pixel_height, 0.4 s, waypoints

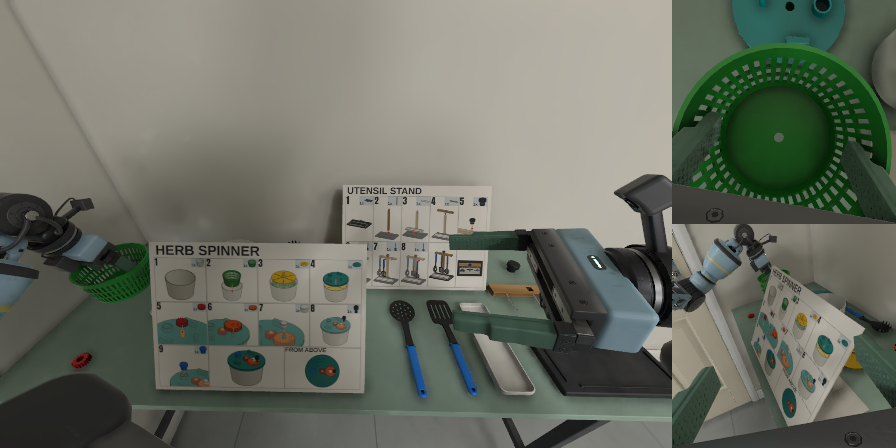R 145 199 188, -90 28 34, 34 -5 94, 110. L -513 391 393, 6 93 36, 98 0 -17, 99. Base. Head 21 34. Camera 546, 0 56 83, 100 0 0

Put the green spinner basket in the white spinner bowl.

R462274347 L115267155500500500503 B500502498
